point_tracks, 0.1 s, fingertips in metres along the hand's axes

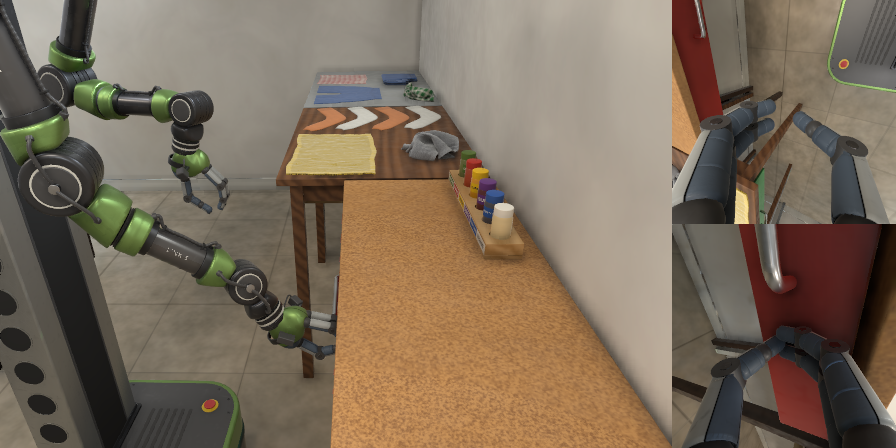R 18 234 968, 95 30 11, 32 -84 -44, 0, tips 0 -8 144, 12 1 144, -12 0 144. L -295 -47 1189, 40 83 40, -92 34 22, 19, tips 0 19 145, 12 -17 146, -12 -17 146. Base. Camera 1369, -2 -89 -45
0: (285.9, 324.8, 0.955)
1: (342.6, 345.6, 0.973)
2: (345.9, 338.2, 0.964)
3 thumb: (0.000, -0.008, 0.144)
4 index: (0.012, 0.001, 0.144)
5 middle: (-0.012, 0.000, 0.144)
10: (187.5, 160.2, 1.142)
11: (206.2, 206.5, 1.193)
12: (220.2, 200.9, 1.185)
13 thumb: (0.000, 0.019, 0.145)
14 index: (0.012, -0.017, 0.146)
15 middle: (-0.012, -0.017, 0.146)
base: (0.000, 0.000, 0.000)

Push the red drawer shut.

0: (292.6, 324.6, 0.954)
1: (349.3, 345.2, 0.972)
2: (352.7, 337.8, 0.963)
3 thumb: (0.000, -0.006, 0.144)
4 index: (0.012, 0.003, 0.146)
5 middle: (-0.012, 0.004, 0.145)
10: (187.8, 160.3, 1.142)
11: (206.5, 206.6, 1.193)
12: (220.4, 201.0, 1.185)
14 index: (0.012, -0.018, 0.146)
